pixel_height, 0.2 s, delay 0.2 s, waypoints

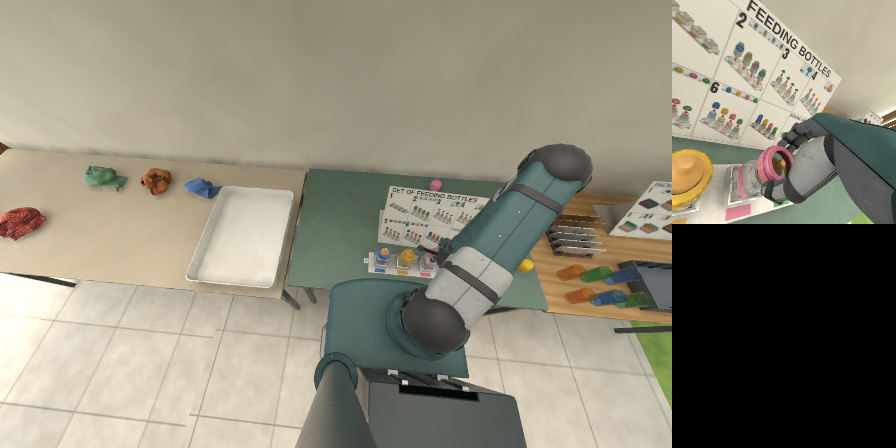R 416 875 322, 0 100 0, 67 0 74, 51, tips 15 13 124, 23 79 125, 6 79 125. Base. Camera 1037, 0 88 47, 100 0 0

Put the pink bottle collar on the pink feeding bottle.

R436253162500500500486t501505500i500498499m500497499 B500500500
